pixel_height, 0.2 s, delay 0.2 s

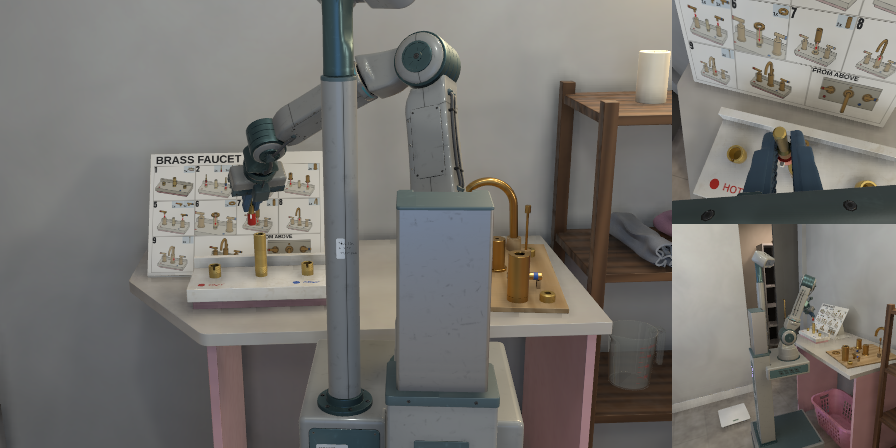R -193 496 1759, -23 75 62, 94 0 35, 11. Base. Camera 706, -1 29 96, 100 2 0

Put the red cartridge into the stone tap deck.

R214225168500497500489 B500500500
